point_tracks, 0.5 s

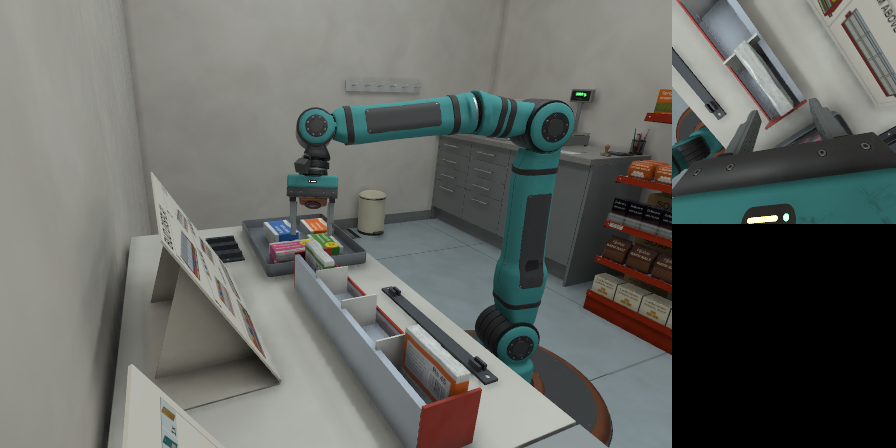R -55 14 908, -4 100 1, -100 -4 0, 68. Base. Camera 455, 3 -94 -33
0: (312.3, 175.4, 0.907)
1: (330.1, 229.9, 0.908)
2: (290.6, 228.5, 0.907)
base: (0.000, 0.000, 0.000)

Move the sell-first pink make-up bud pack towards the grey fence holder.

0: (313.3, 177.1, 0.951)
1: (325.9, 231.7, 0.934)
2: (284.8, 224.0, 0.973)
